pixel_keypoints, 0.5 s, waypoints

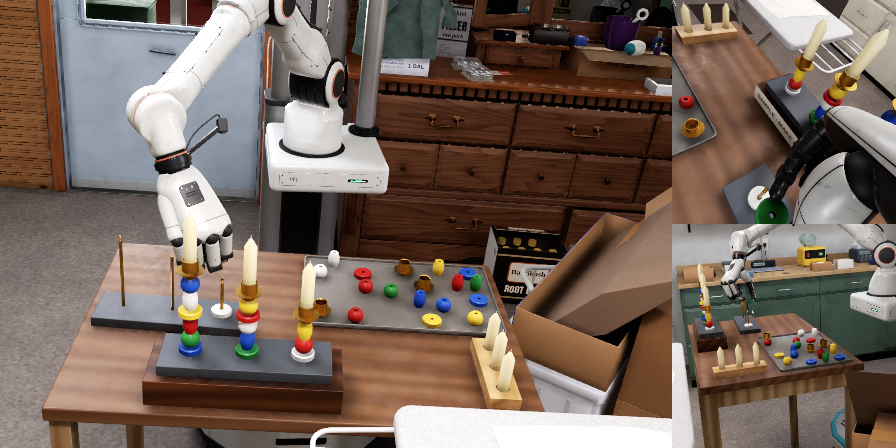R -226 69 1453, 0 72 69, 51 60 -62, 28, tips 19 12 177, 28 60 166, 9 61 105, -14 57 94, -30 56 84. Camera 874, 8 -89 -45

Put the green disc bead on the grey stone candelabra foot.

R321477467331541467335559471t500509500i501496497m500500500r500500500l500500500
